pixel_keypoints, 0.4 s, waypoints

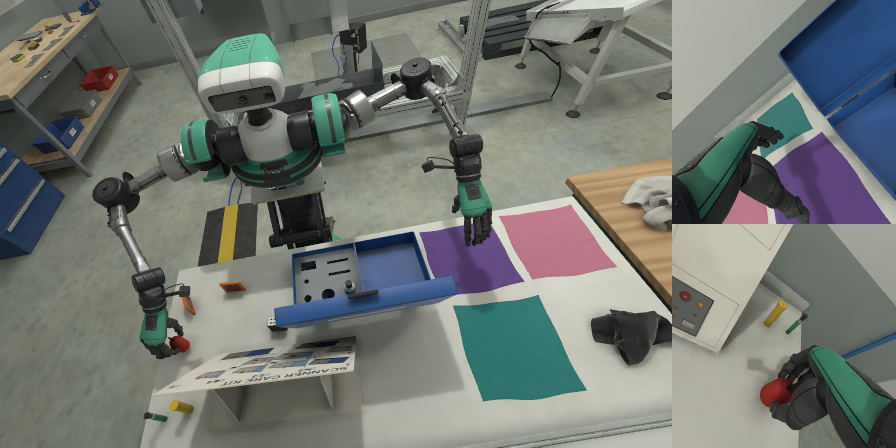R -474 351 918, 13 61 78, -9 79 -60, 32, tips 15 24 124, 21 71 125, 4 71 125, -12 65 122, -28 67 109. L 356 4 869, 15 61 78, -12 -77 63, 96, tips 15 12 123, 21 -106 124, 4 -106 125, -13 -107 122, -28 -104 102. Base. Camera 1781, -14 -61 -78

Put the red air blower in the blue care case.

R309636454338649456332671461t500502500i500499500m500498499r500500500l500500500 L632458500617478500632525500 B500500500
